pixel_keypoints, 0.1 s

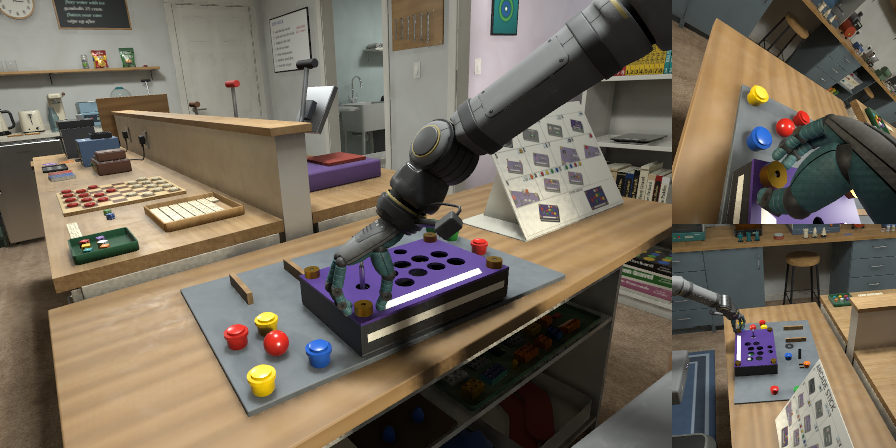R 36 104 560, 8 94 32, -100 6 6, 30, tips 12 18 104, 20 60 105, 6 60 105. Base. Camera 358, -6 -95 -31

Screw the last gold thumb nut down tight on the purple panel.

R522486501542608524508626476t499500500i500500500m500499500 B500500500
